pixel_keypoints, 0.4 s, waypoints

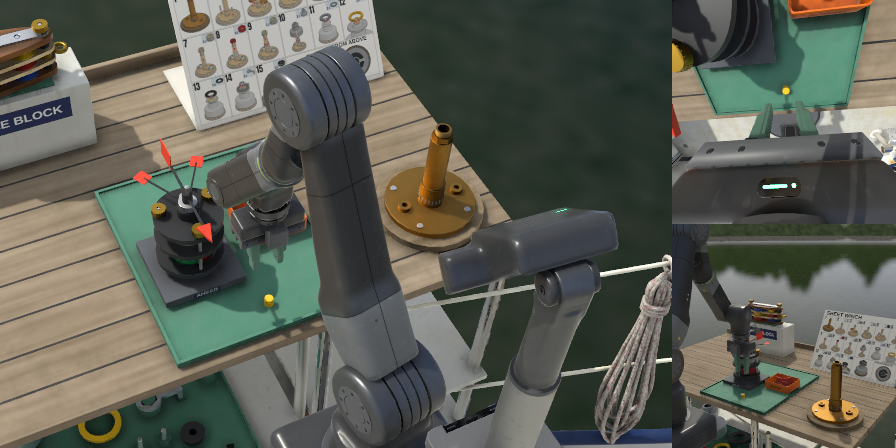R -115 57 1858, -7 65 76, 89 -30 34, 32. Base. Camera 1580, 6 -65 -76

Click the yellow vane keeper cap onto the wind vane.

R434544542419616540446601540 B500500500
